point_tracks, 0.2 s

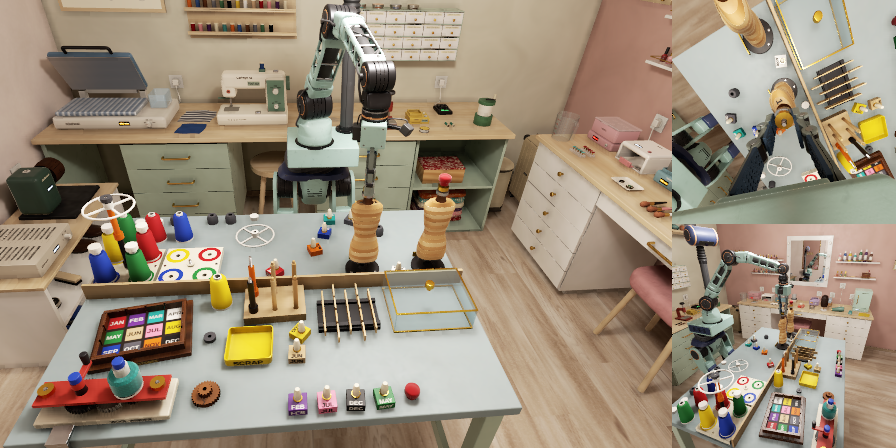R 89 -104 1086, -2 82 57, -9 57 -82, 28. Base. Camera 1683, 3 -82 -57
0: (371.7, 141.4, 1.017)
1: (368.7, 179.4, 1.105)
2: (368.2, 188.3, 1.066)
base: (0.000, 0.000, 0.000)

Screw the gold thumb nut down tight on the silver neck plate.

0: (371.9, 141.5, 1.017)
1: (371.6, 180.8, 1.099)
2: (364.7, 186.9, 1.071)
